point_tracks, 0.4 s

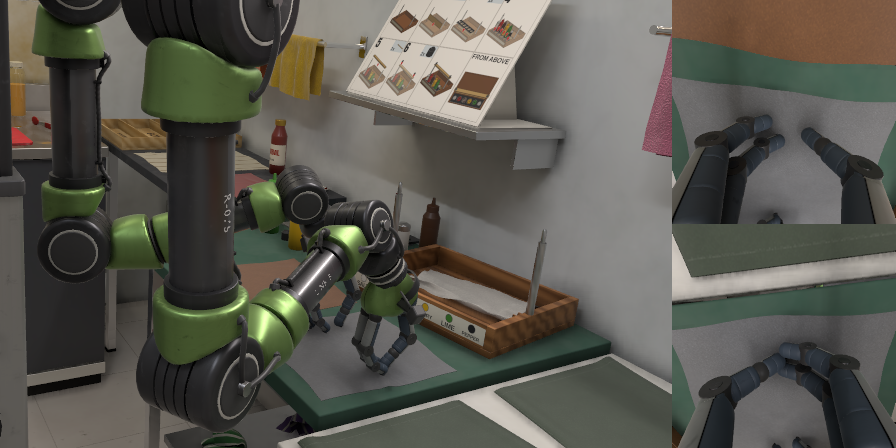R 68 214 1124, -11 96 28, -85 6 -53, 0, tips 0 -7 139, 12 4 141, -12 -1 141. L -18 163 1255, -11 95 28, 85 -6 53, 24, tips 0 28 146, 12 -21 147, -12 -5 147. Base. Camera 532, 10 -95 -28
0: (389.6, 290.1, 1.091)
1: (384.9, 362.6, 1.130)
2: (374.1, 364.6, 1.119)
3: (0.000, -0.007, 0.139)
4: (0.012, 0.004, 0.141)
5: (-0.012, -0.001, 0.141)
10: (332.0, 252.3, 1.221)
11: (335.5, 317.3, 1.266)
12: (313.5, 320.7, 1.243)
13: (0.000, 0.028, 0.146)
14: (0.012, -0.021, 0.147)
15: (-0.012, -0.005, 0.147)
base: (0.000, 0.000, 0.000)

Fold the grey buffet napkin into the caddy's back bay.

0: (389.9, 290.0, 1.092)
1: (385.8, 362.3, 1.131)
2: (373.7, 364.6, 1.119)
3: (0.000, -0.014, 0.146)
4: (0.012, 0.007, 0.147)
5: (-0.012, 0.004, 0.147)
10: (332.4, 252.5, 1.222)
11: (329.9, 318.4, 1.261)
12: (319.8, 320.0, 1.250)
13: (0.000, 0.000, 0.135)
14: (0.012, 0.000, 0.139)
15: (-0.012, 0.016, 0.136)
